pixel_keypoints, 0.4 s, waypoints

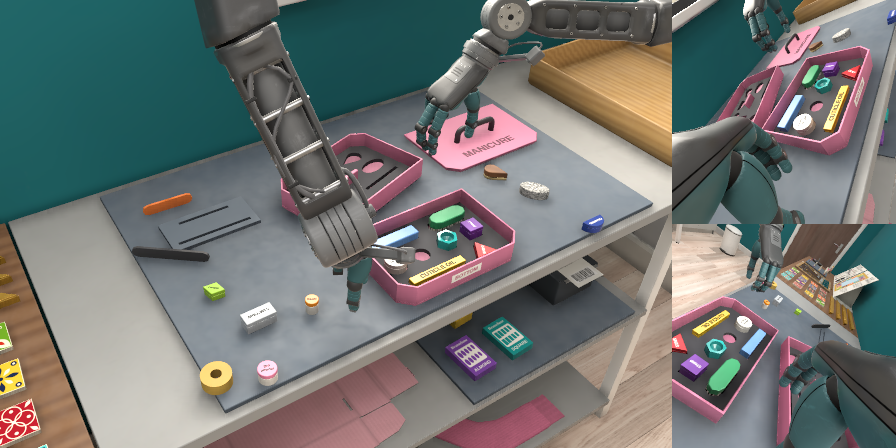R 200 -151 1231, 0 77 64, -85 34 -41, 73, tips 15 3 124, 24 91 126, 6 91 125, -10 40 66. L 29 93 1006, 0 78 62, -11 62 -78, 42, tips 15 -19 124, 24 -75 125, 6 -76 126, -10 -40 66. Base. Camera 1560, 0 -77 -64

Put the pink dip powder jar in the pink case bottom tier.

R619280500631361499592382501t500500500i500500500m500500500r500501500 L443557431432677440463632436t500500500i500500500m500500500r500500500 B500500500
